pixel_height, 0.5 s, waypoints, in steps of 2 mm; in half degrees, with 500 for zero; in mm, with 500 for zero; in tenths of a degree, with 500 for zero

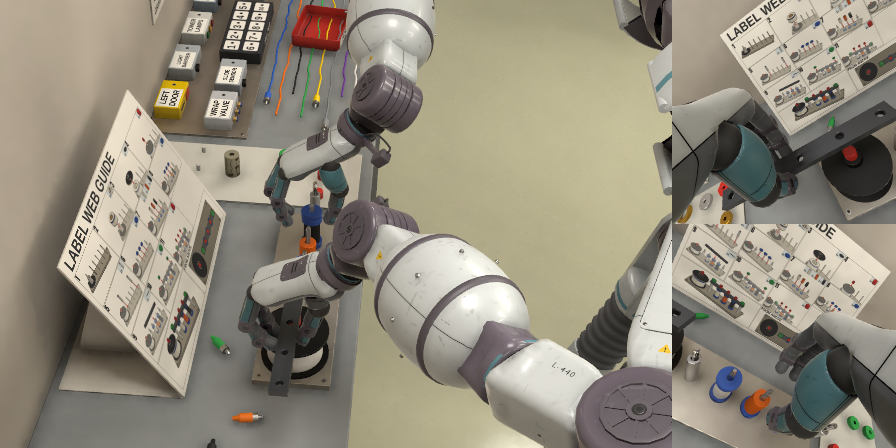R -21 1104 1254, 0 100 0, -100 0 9, 48, tips 22 24 153, 34 91 155, 9 92 155. L -46 1073 963, 0 100 2, 100 0 -9, 20, tips 21 -37 153, 29 -77 155, 6 -78 154. Base. Camera 2088, 1 67 74, 100 -2 0

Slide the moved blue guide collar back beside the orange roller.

R311206478500500500500t500500500i500500500m500500500 L286331508500500499486t502479493i500513495m500507497 B500500500
